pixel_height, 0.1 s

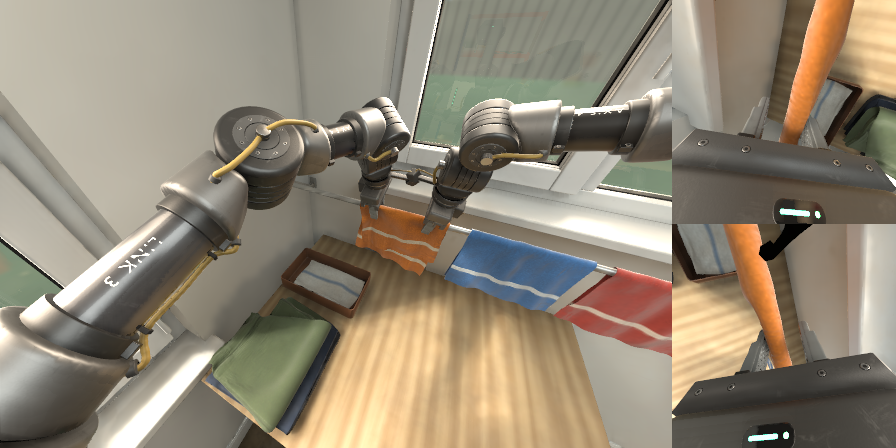R 248 375 470, 4 92 40, 43 -38 82, 40. L 121 378 540, 17 93 33, -43 37 -82, 41. Base. Head 3 39. Camera 743, 0 63 78, 100 0 0

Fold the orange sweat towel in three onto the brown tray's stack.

R428220373 L376206372500500500499 B500500500
